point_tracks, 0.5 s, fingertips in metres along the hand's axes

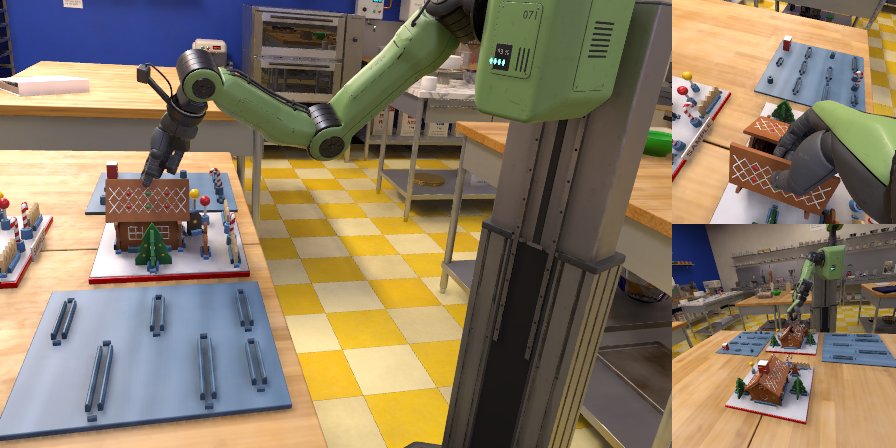R -341 -81 1025, -39 92 -2, -24 -8 97, 16, tips 15 32 125, 24 62 126, 6 62 125, -10 40 66. Base. Camera 471, 8 -93 -36
0: (173.9, 118.1, 1.027)
1: (146.8, 178.5, 1.008)
2: (148.3, 178.4, 1.042)
3 thumb: (0.015, 0.032, 0.125)
4 index: (0.024, 0.062, 0.126)
5 middle: (0.006, 0.062, 0.125)
6 ring: (-0.010, 0.040, 0.066)
base: (0.000, 0.000, 0.000)

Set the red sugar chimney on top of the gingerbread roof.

0: (173.9, 111.0, 1.034)
1: (147.0, 171.1, 1.018)
2: (148.7, 170.7, 1.052)
3 thumb: (0.015, 0.031, 0.125)
4 index: (0.023, 0.062, 0.126)
5 middle: (0.006, 0.062, 0.126)
